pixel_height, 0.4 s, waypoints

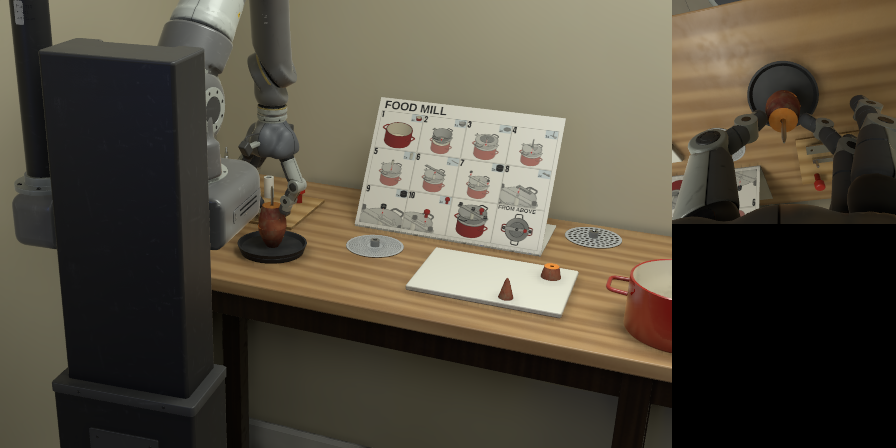R -119 678 1852, -1 100 1, -83 -1 56, 43, tips 0 -35 176, 30 95 177, 0 32 178, -30 100 175. Base. Camera 791, 1 36 93, 100 -2 0

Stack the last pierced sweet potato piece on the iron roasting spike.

R282173175500501500511t500496500i500523486m500506500r500515491 B500500500
